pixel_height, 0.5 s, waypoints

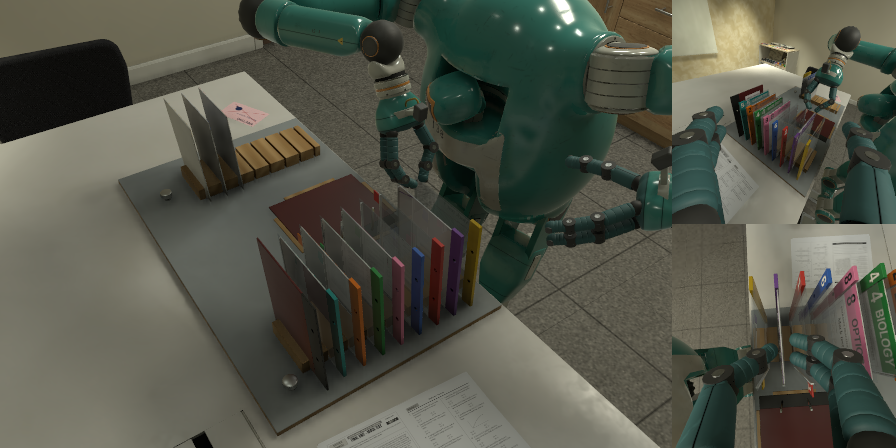R 135 673 866, 27 87 -42, -86 1 -51, 12, tips 0 -15 145, 12 14 147, -12 14 146. L 313 545 657, -87 27 40, 40 -9 91, 126, tips 0 75 145, 12 -74 147, -12 -74 147. Base. Camera 947, 0 67 74, 100 0 0

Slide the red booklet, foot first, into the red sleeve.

R328127292501498500501t500500500i500500500m500500500 L566195403
